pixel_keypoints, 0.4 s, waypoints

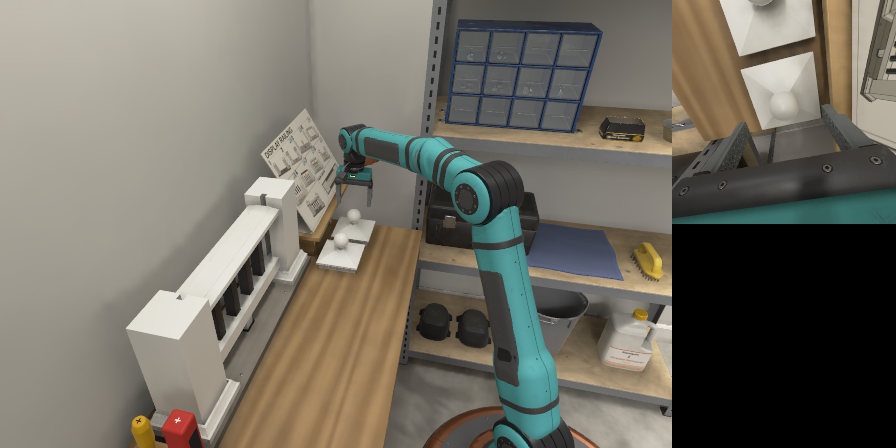R 61 -77 1514, 1 84 54, -97 -13 22, 92. Base. Camera 1637, -1 -84 -54

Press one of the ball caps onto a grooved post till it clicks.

R517449528528496530505492525
